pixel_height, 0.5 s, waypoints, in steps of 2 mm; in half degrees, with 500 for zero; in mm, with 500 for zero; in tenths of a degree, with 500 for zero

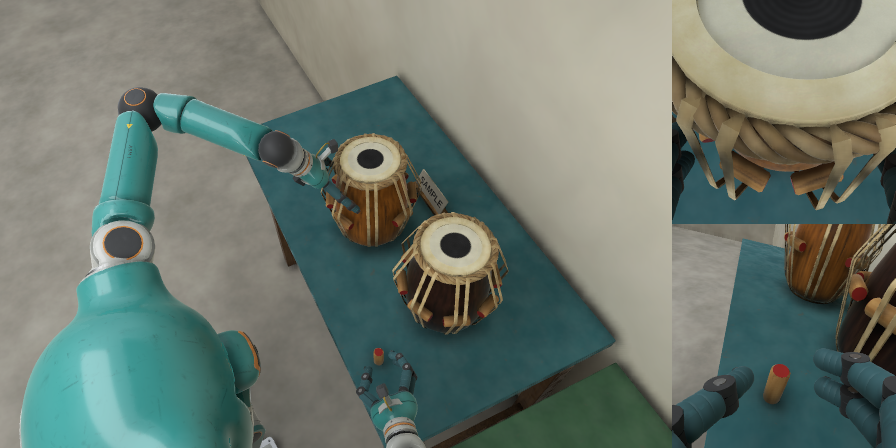R 24 1054 379, -16 38 91, 92 -29 28, 43, tips 0 -31 145, 12 29 147, -12 30 147. L -56 950 782, 50 83 24, 44 0 -90, 126, tips 0 75 145, 12 -74 147, -12 -74 146. Base. Camera 1919, -6 81 58, 100 7 0

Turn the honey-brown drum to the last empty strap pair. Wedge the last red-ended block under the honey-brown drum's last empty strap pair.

R378353410500500500501t500500500i500500500m500501500 L339185484t500500500i500500500m500500500 B500500500
